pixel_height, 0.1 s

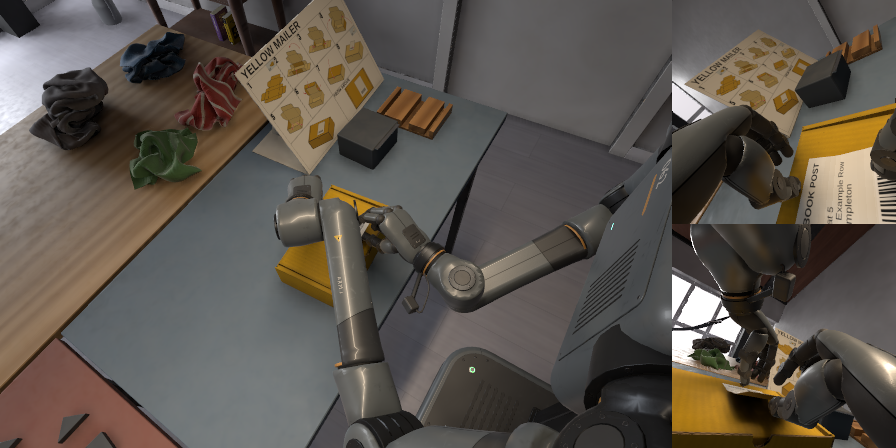R -8 683 434, -64 60 48, -26 -76 60, 5, tips 17 31 124, 25 62 125, 6 44 74, -13 40 66. L -110 699 506, -3 97 24, 9 24 -97, 25, tips 17 -27 124, 25 -68 125, 6 -68 125, -15 -69 121. Base. Camera 794, -8 83 55, 100 10 0

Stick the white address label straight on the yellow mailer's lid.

R363225113500499498501t500500500i500500500m500500500r500500500 L314209089500500500508t497508501i500500500m500500501r499499500 B500500500
